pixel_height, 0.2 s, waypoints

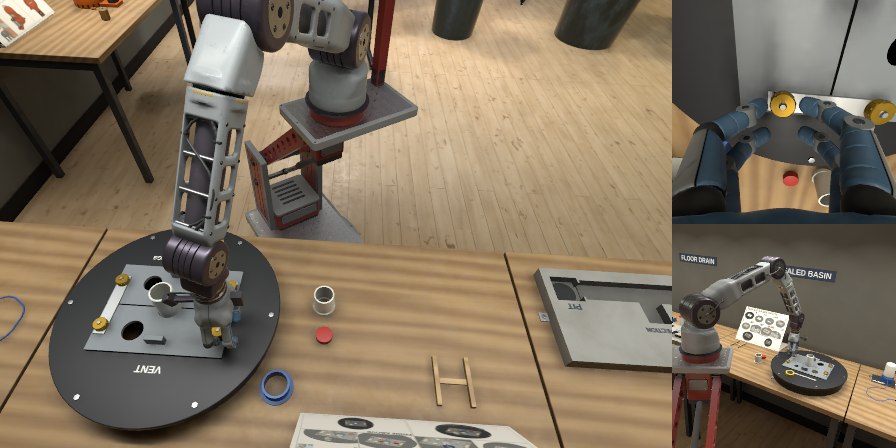R -207 745 355, 0 100 0, -6 0 100, 32, tips 18 -24 147, 18 24 146, -18 24 146, -18 -24 147. Base. Camera 836, 2 75 66, 100 -3 0

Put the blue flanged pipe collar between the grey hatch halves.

R223324108498494501499t500500500i500500500m500499500r500500500
